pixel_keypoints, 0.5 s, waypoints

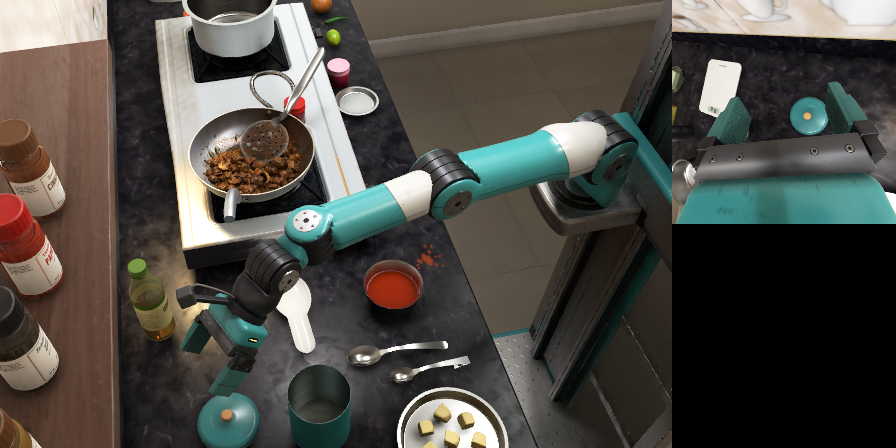R -199 219 1060, -56 82 14, -56 -50 66, 94. Camera 2004, 0 -64 -77

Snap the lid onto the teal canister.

R421680591398797593368731587
